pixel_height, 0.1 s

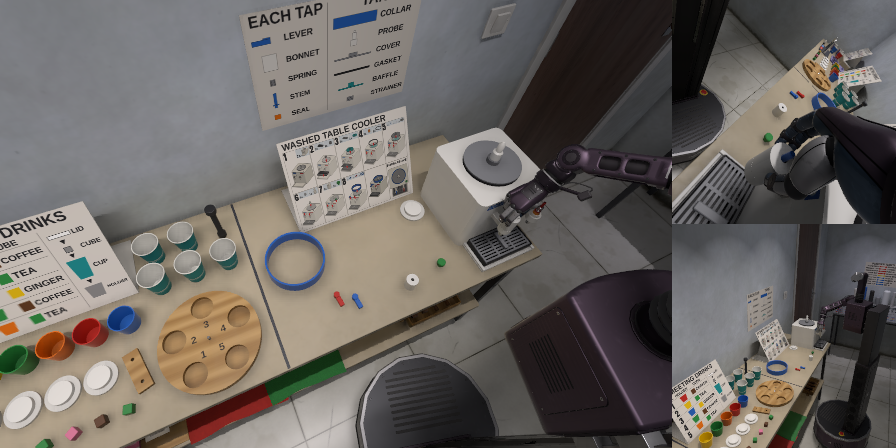R 496 787 518, 0 100 0, -90 1 -44, 29, tips 13 19 104, 20 61 105, 5 60 105, -9 34 52, -17 33 47. Base. Camera 988, 2 85 53, 100 -2 0

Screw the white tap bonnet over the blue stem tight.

R512218200500545500485t502521494i499489497m500489496r500500499l500500498 B500500500
